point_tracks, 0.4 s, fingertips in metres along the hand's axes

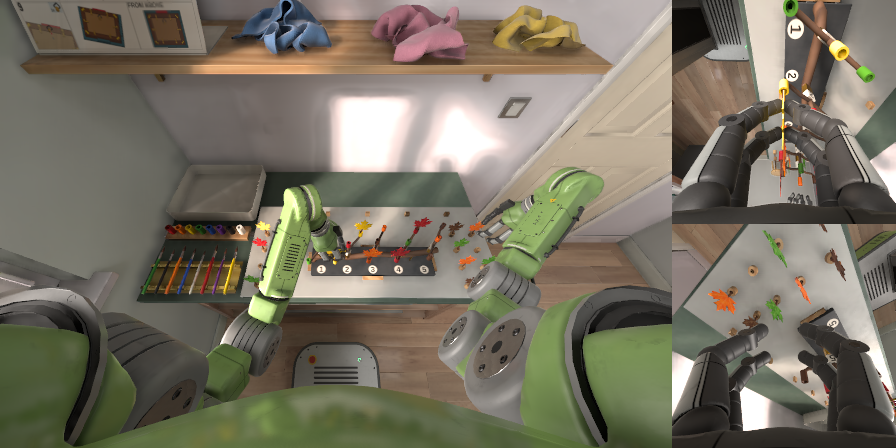R 504 22 742, -17 42 89, -59 68 -44, 34, tips 19 -25 146, 18 25 147, -18 25 146, -18 -25 146. L 3 87 695, 31 52 80, 0 -84 54, 0, tips 19 5 147, 18 -7 147, -18 -7 146, -18 6 146. Base. Head 0 57. Camera 1660, 0 -54 -84
0: (519.8, 212.7, 0.635)
1: (489.4, 224.0, 0.753)
2: (484.6, 235.2, 0.730)
3 thumb: (0.019, -0.025, 0.146)
4 index: (0.018, 0.025, 0.147)
5 middle: (-0.018, 0.025, 0.146)
6 ring: (-0.018, -0.025, 0.146)
10: (322.5, 232.1, 0.599)
11: (336.0, 248.0, 0.700)
12: (336.0, 253.9, 0.689)
13 thumb: (0.019, 0.005, 0.147)
14 index: (0.018, -0.007, 0.147)
15 middle: (-0.018, -0.007, 0.146)
16 ring: (-0.018, 0.006, 0.146)
base: (0.000, 0.000, 0.000)
head: (0.000, 0.995)

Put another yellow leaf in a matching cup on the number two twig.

0: (519.7, 212.7, 0.635)
1: (489.4, 224.0, 0.754)
2: (484.6, 235.2, 0.730)
10: (324.4, 233.6, 0.606)
11: (336.6, 249.3, 0.708)
12: (336.6, 255.1, 0.697)
13 thumb: (0.019, -0.002, 0.144)
14 index: (0.018, 0.004, 0.142)
15 middle: (-0.018, 0.001, 0.142)
16 ring: (-0.018, -0.003, 0.142)
head: (-0.001, 0.996)
